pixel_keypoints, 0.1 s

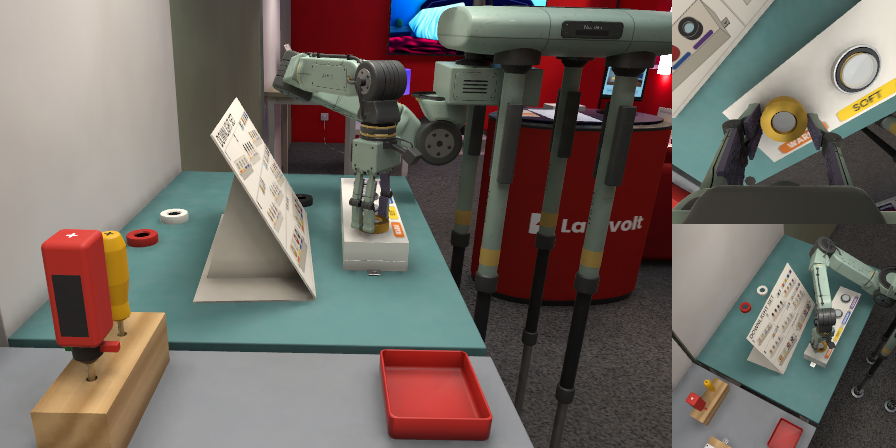R 70 -14 1020, -3 94 34, 59 -26 76, 58. Base. Camera 413, 3 -94 -34

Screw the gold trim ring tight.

R539393500527494502546481497
